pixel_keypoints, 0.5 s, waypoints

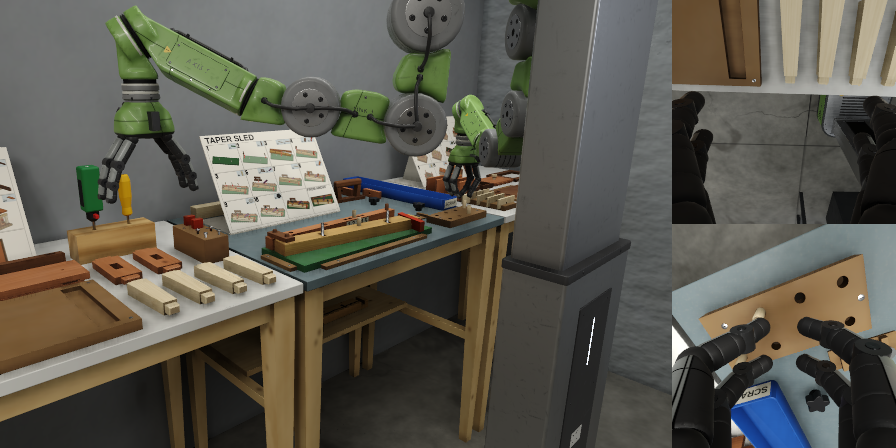R 393 -99 1636, -2 96 27, -91 9 -40, 22, tips 19 -19 147, 18 19 146, -18 19 147, -18 -19 147. L -328 -64 917, -1 96 27, 73 -18 66, 126, tips 18 74 147, 18 -74 147, -18 -74 147, -18 74 147. Base. Camera 436, 1 -96 -27

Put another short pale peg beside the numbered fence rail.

R632401513635456513623457512t500499500i500500500m500500500r500500500 L308342500 B500500500
